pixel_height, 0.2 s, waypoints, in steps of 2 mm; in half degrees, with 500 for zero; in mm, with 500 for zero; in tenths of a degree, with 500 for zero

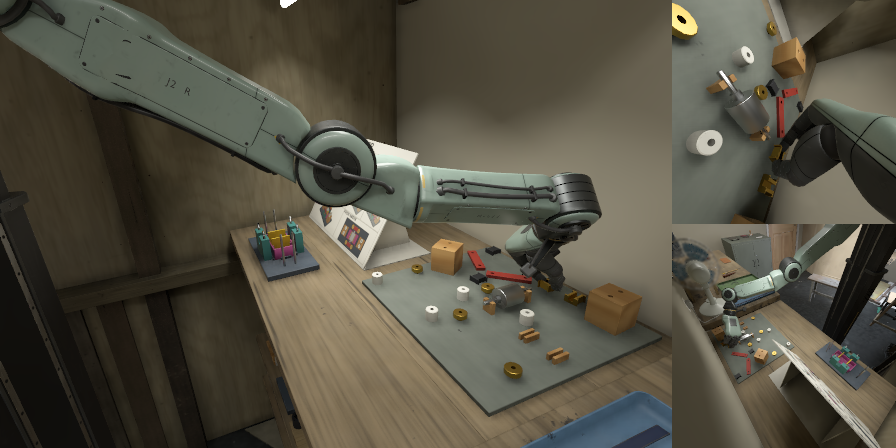R 390 404 661, 53 84 12, -31 6 95, 7, tips 19 37 148, 21 73 150, 8 53 77, -13 50 69. Base. Camera 1277, -2 37 93, 100 7 0

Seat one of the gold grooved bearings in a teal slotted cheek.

R547270446499501500493t503511498i502489497m500501499r500501498 B500500500
